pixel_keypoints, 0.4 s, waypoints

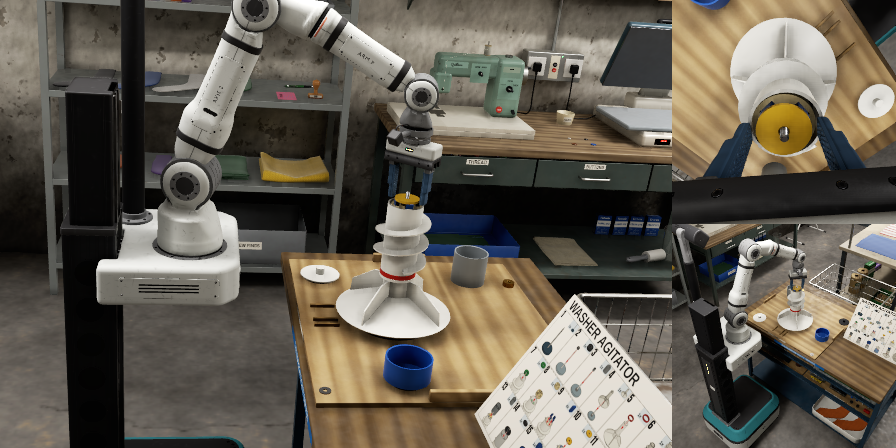R 154 -62 1799, -9 92 37, -86 -26 43, 63. Base. Camera 917, 9 -92 -37

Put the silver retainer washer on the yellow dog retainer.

R575359484581447487556436482 B501500500
